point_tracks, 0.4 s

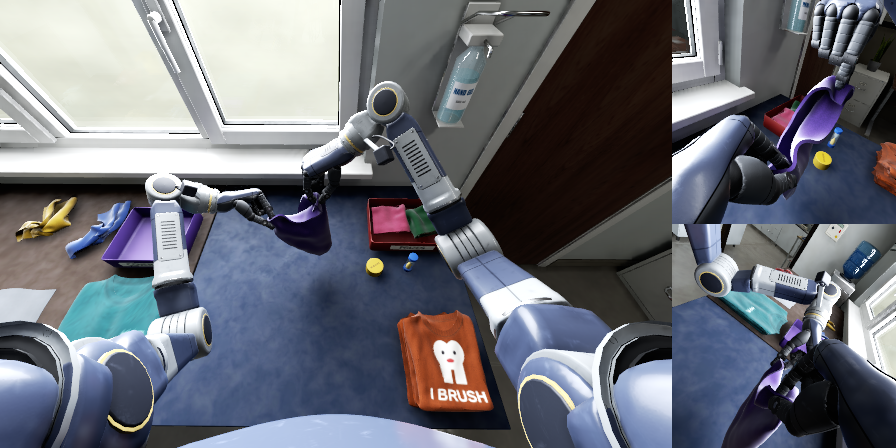R -41 -59 551, -13 67 73, -98 3 -20, 0, tips 19 40 123, 17 55 124, 7 45 63, -10 43 56, -22 42 51. L -165 -2 618, 64 71 30, -59 70 -40, 0, tips 15 -41 125, 17 -53 126, 6 -45 63, -10 -43 56, -22 -42 51. Base. Head 0 54. Camera 754, 0 -58 -81
0: (321.9, 150.6, 0.463)
1: (321.6, 197.1, 0.553)
2: (312.9, 197.1, 0.549)
3: (0.019, 0.040, 0.123)
4: (0.017, 0.055, 0.124)
5: (0.007, 0.045, 0.063)
6: (-0.010, 0.043, 0.056)
7: (-0.022, 0.042, 0.051)
10: (235.1, 187.2, 0.583)
11: (268.2, 225.0, 0.614)
12: (273.6, 219.5, 0.622)
13: (0.015, -0.041, 0.125)
14: (0.017, -0.053, 0.126)
15: (0.006, -0.045, 0.063)
16: (-0.010, -0.043, 0.056)
17: (-0.022, -0.042, 0.051)
base: (0.000, 0.000, 0.000)
head: (0.000, 0.948)

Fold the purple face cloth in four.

0: (325.3, 155.4, 0.472)
1: (323.4, 200.4, 0.562)
2: (314.9, 199.8, 0.559)
3: (0.021, 0.076, 0.101)
4: (0.024, 0.020, 0.101)
6: (-0.010, 0.044, 0.056)
7: (-0.021, 0.042, 0.051)
10: (235.2, 173.7, 0.554)
11: (262.5, 217.8, 0.597)
12: (268.8, 213.0, 0.606)
13: (0.022, -0.085, 0.097)
14: (0.027, -0.008, 0.095)
17: (-0.021, -0.042, 0.051)
